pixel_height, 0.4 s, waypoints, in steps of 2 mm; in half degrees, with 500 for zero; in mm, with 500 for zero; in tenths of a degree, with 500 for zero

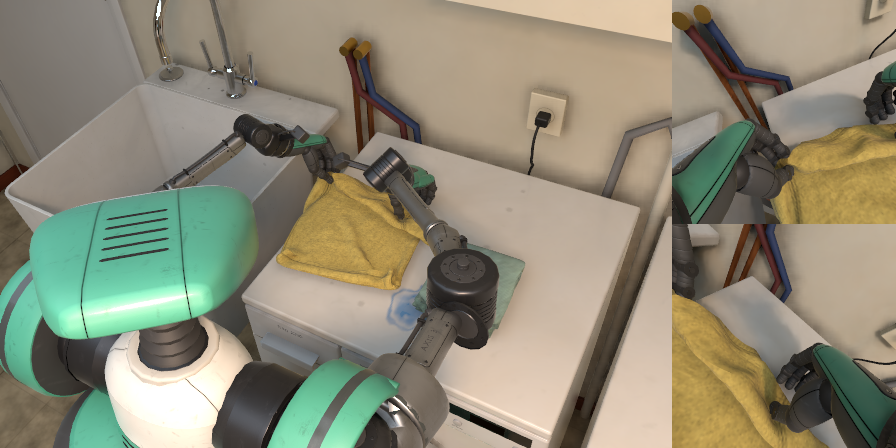R 55 962 976, 1 100 1, 47 -1 88, 24, tips 15 27 124, 21 66 125, 4 66 125, -12 67 121, -27 69 110. L -99 949 1067, 33 92 -19, -54 2 -84, 0, tips 16 -44 122, 22 -57 125, 4 -54 124, -12 -51 122, -28 -54 109. Base. Camera 1831, -6 71 70, 100 9 0

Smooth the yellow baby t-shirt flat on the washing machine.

R404207433500500500501t500500500i500500500m500500500r500500500l500500500 L329177441t503474486i498518492m501505497r500499500l500500500 B500500500
